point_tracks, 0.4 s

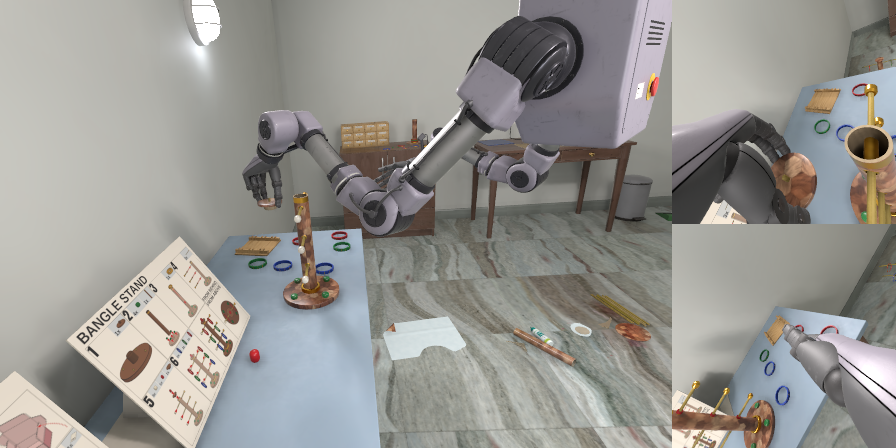R 190 -153 1299, -61 53 -58, -58 21 79, 28, tips 56 104 74, 30 140 101, 5 154 102, -20 144 98, -44 123 85. L -180 -66 1001, 7 93 36, 67 22 -70, 61, tips 15 -7 124, 24 -82 125, 5 -82 125, -12 -42 56, -28 -39 51. Base. Camera 1380, -7 -93 -36
0: (406.4, 164.1, 1.369)
1: (394.1, 177.1, 1.280)
2: (384.6, 181.3, 1.318)
3: (0.056, 0.104, 0.074)
4: (0.030, 0.140, 0.101)
5: (0.005, 0.154, 0.102)
6: (-0.020, 0.144, 0.098)
7: (-0.044, 0.123, 0.085)
10: (262.1, 154.3, 0.957)
11: (276.8, 201.4, 0.972)
12: (260.4, 196.0, 1.029)
13: (0.015, -0.007, 0.124)
14: (0.024, -0.082, 0.125)
15: (0.005, -0.082, 0.125)
16: (-0.012, -0.042, 0.056)
17: (-0.028, -0.039, 0.051)
base: (0.000, 0.000, 0.000)

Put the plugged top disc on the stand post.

0: (406.4, 164.1, 1.370)
1: (394.1, 177.1, 1.280)
2: (384.6, 181.2, 1.319)
4: (0.030, 0.143, 0.097)
5: (0.005, 0.153, 0.102)
7: (-0.044, 0.124, 0.084)
10: (285.7, 133.3, 0.978)
11: (300.3, 178.6, 1.003)
12: (282.4, 176.8, 1.039)
13: (0.016, -0.021, 0.124)
14: (0.024, -0.076, 0.125)
15: (0.005, -0.075, 0.123)
17: (-0.027, -0.039, 0.052)
